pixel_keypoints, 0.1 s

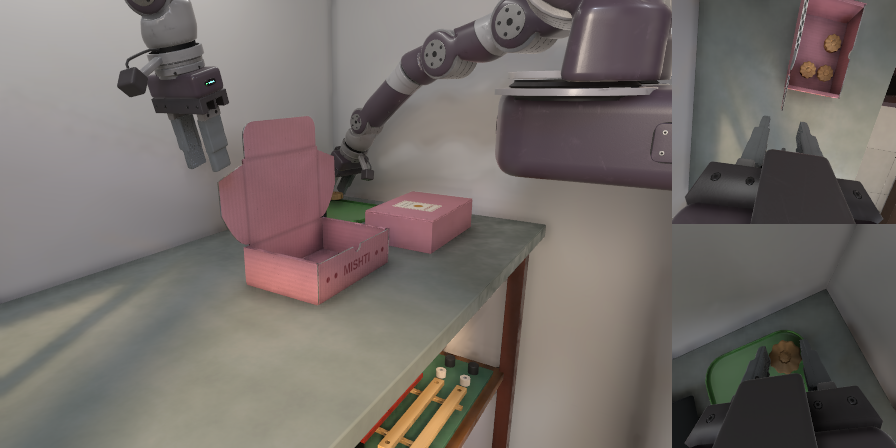R -5 -91 1308, -35 69 64, 76 -19 62, 45. L -182 -92 693, 15 87 47, 83 14 -53, 39. Base. Camera 318, -1 -96 -28

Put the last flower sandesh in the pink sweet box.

R512364490490426485505421483 L346274499386404500357400500 B500500500
